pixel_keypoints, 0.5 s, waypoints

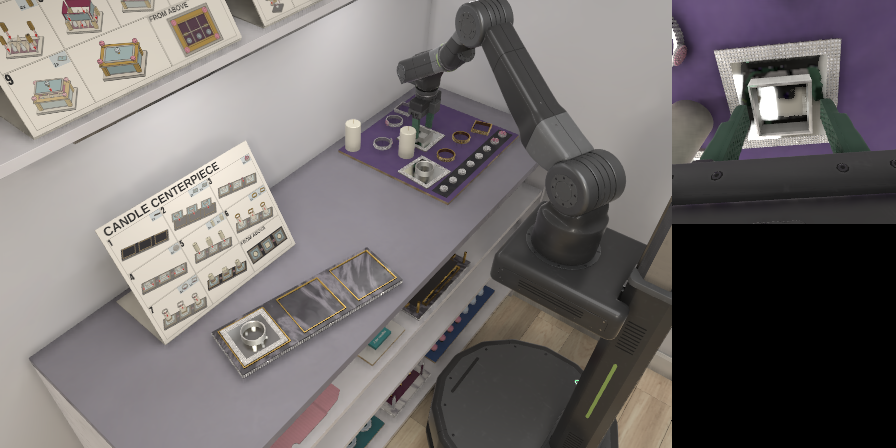R 272 -300 1873, 1 73 68, 64 -53 56, 66. Base. Camera 1107, -1 -73 -68

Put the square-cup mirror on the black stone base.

R588312505577371504592353504 B500500500
